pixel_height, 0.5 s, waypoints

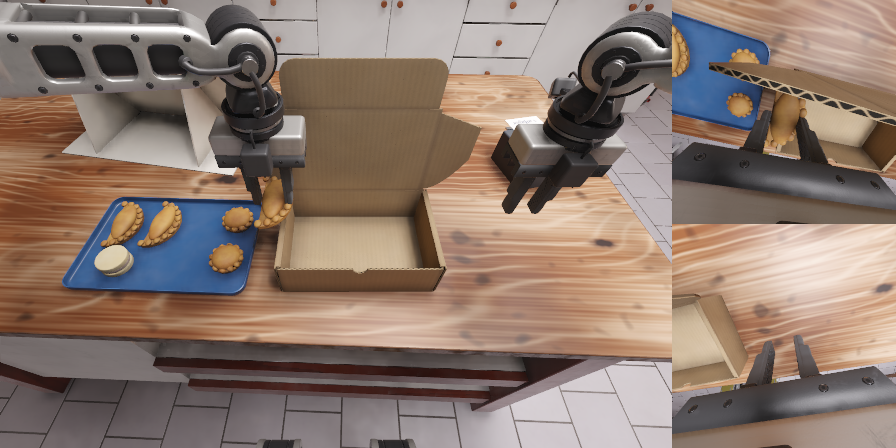R 274 342 309, 0 100 0, 100 0 0, 28. L -95 344 329, 0 100 0, 100 0 1, 36. Base. Head 0 52. Camera 470, 0 78 62, 100 0 0

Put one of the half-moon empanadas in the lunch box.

R522203128 L311223051500501499497 B500500500 E500499
